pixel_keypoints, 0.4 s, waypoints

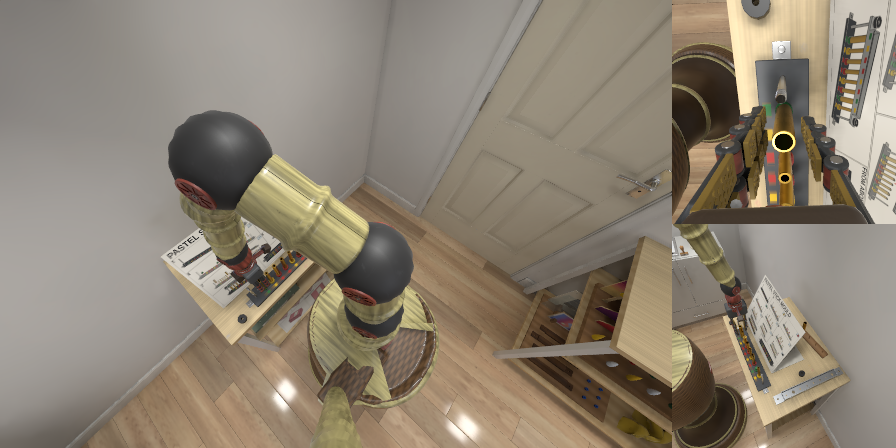R -278 211 880, -1 51 86, -75 -57 33, 36. Base. Camera 1755, 0 -51 -86

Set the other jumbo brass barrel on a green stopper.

R405553429422580437411565438 B500500500
